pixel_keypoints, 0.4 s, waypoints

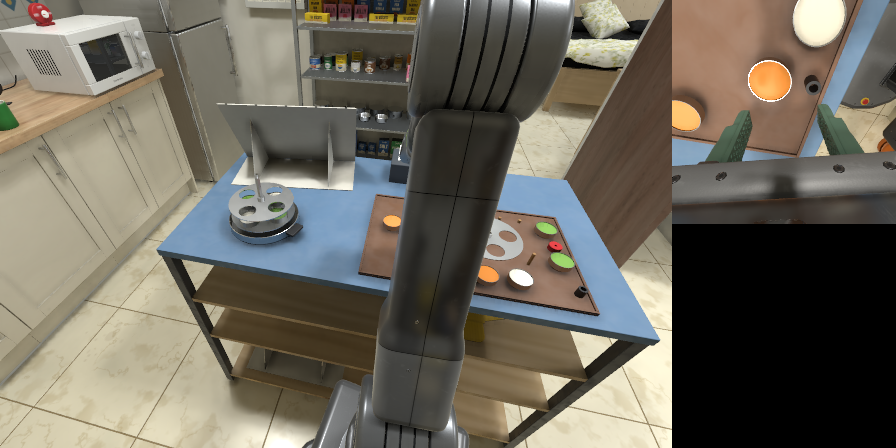R 201 37 748, -10 75 65, 9 66 -75, 66. Base. Camera 616, 0 -75 -66

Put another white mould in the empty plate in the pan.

R629491493607531494624570495 B500500500
